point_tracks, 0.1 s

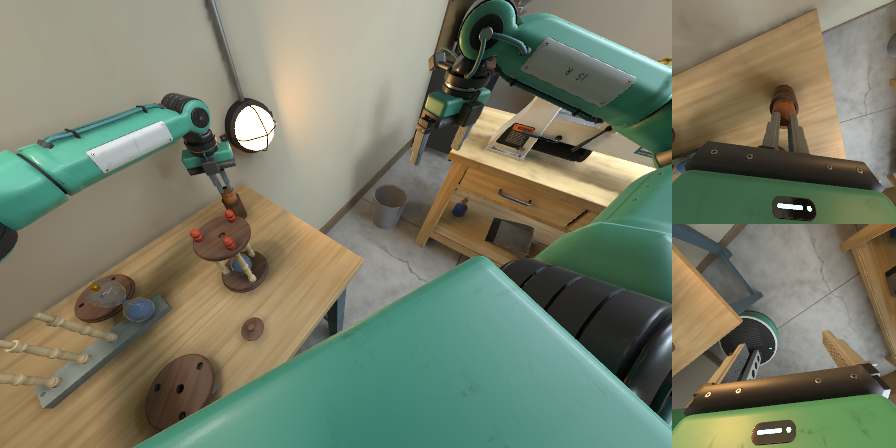R 224 -162 495, 0 63 78, 89 -36 29, 110. L -321 -107 644, 0 63 78, 93 -29 23, 13. Base. Camera 564, 0 -63 -78
0: (459.6, 90.8, 0.402)
1: (413.0, 157.9, 0.476)
2: (457.6, 142.5, 0.514)
10: (204.5, 149.1, 0.551)
11: (229.4, 184.6, 0.648)
12: (217.6, 187.4, 0.641)
base: (0.000, 0.000, 0.000)

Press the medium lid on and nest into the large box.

0: (459.7, 90.7, 0.402)
1: (413.0, 157.8, 0.477)
2: (457.6, 142.3, 0.514)
10: (207.9, 155.7, 0.565)
11: (229.7, 189.8, 0.661)
12: (222.6, 191.6, 0.657)
